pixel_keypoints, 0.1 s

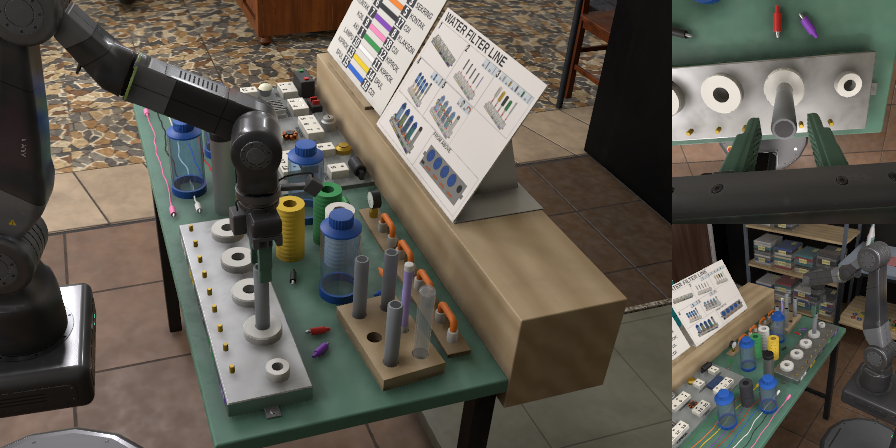R -123 68 1294, -2 83 56, 31 54 -78, 44. Base. Camera 957, 2 -83 -56

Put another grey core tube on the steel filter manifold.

R426451492424528493433561493 B500500500
